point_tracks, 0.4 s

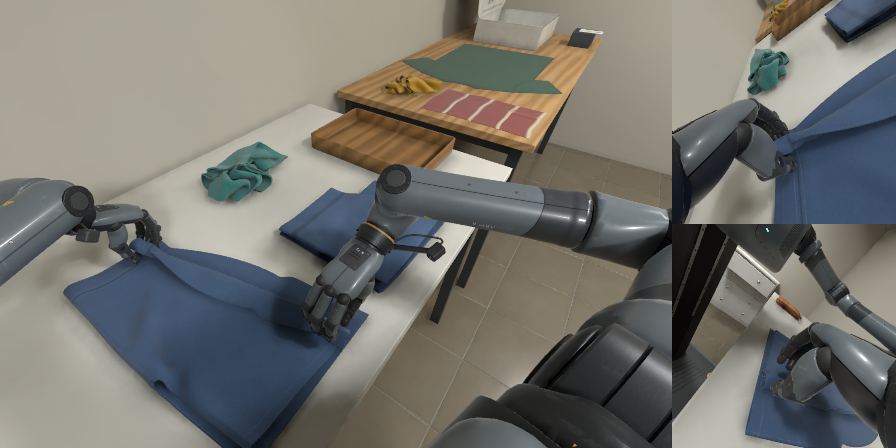R 2 162 530, -25 87 43, -63 19 -75, 27, tips 17 25 123, 25 68 124, 6 68 124, -14 68 121. L -394 52 669, 2 74 67, -33 64 -70, 28, tips 17 -25 123, 26 -69 125, 6 -69 124, -15 -69 121. Base. Head -35 42. Camera 1319, 0 -74 -67
0: (356.3, 262.5, 0.479)
1: (344.8, 317.6, 0.547)
2: (326.7, 329.7, 0.512)
3: (0.017, 0.025, 0.123)
4: (0.025, 0.068, 0.124)
5: (0.006, 0.068, 0.124)
6: (-0.014, 0.068, 0.121)
10: (114.6, 202.2, 0.589)
11: (133.2, 256.8, 0.652)
12: (150.6, 240.5, 0.686)
13: (0.017, -0.025, 0.123)
14: (0.026, -0.069, 0.125)
15: (0.006, -0.069, 0.124)
16: (-0.015, -0.069, 0.121)
base: (0.000, 0.000, 0.000)
head: (-0.610, 0.735)

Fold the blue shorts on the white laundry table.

0: (356.6, 260.6, 0.476)
1: (349.2, 312.7, 0.553)
2: (325.5, 329.2, 0.509)
3: (0.017, 0.017, 0.123)
4: (0.026, 0.077, 0.124)
5: (0.006, 0.076, 0.124)
6: (-0.015, 0.077, 0.121)
10: (117.8, 201.1, 0.592)
11: (133.5, 257.8, 0.651)
12: (155.3, 237.3, 0.694)
13: (0.017, -0.017, 0.123)
14: (0.026, -0.076, 0.125)
15: (0.006, -0.077, 0.124)
16: (-0.015, -0.077, 0.121)
head: (-0.608, 0.735)
